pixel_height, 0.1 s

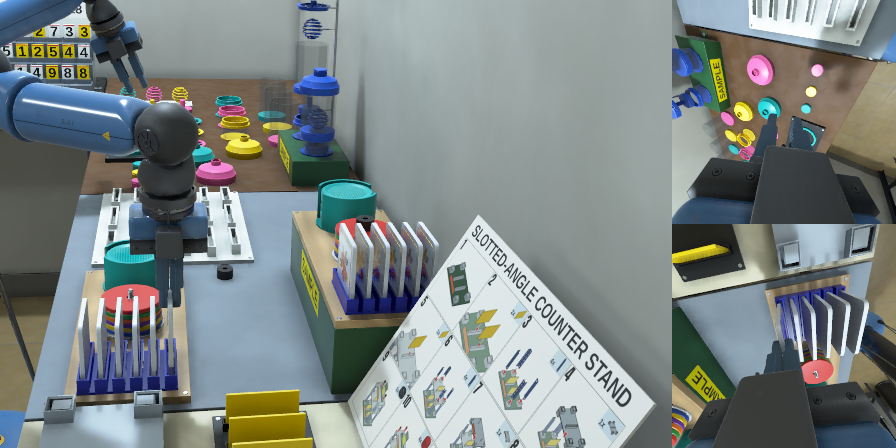R -191 510 1020, -2 100 9, -98 0 -19, 5. L -404 419 1828, 33 92 20, -92 36 -12, 22. Base. Camera 630, 2 37 93, 100 -5 0

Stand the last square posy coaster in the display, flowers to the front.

R168299113500500500495 L135083211 B500500500
